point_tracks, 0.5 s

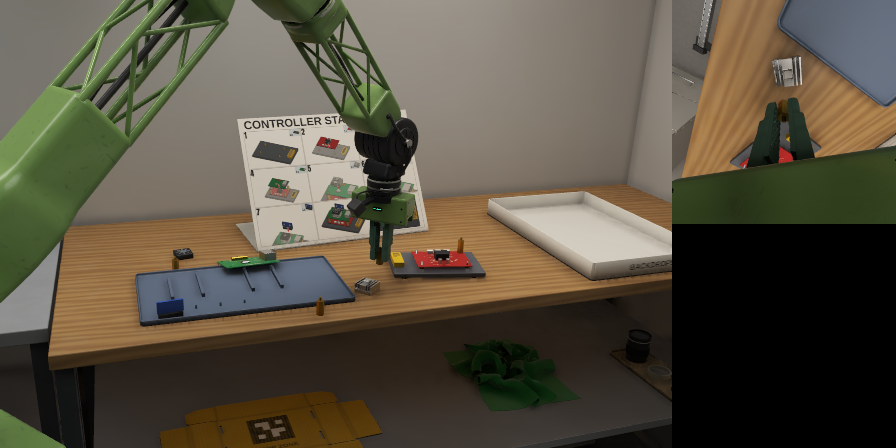R 85 73 1387, -3 95 32, -89 -17 42, 12. Base. Camera 1402, 2 -94 -33
0: (382.0, 201.2, 1.348)
1: (386.6, 262.2, 1.380)
2: (371.2, 259.0, 1.393)
base: (0.000, 0.000, 0.000)

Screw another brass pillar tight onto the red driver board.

0: (409.0, 197.5, 1.367)
1: (411.5, 255.7, 1.409)
2: (398.8, 256.6, 1.403)
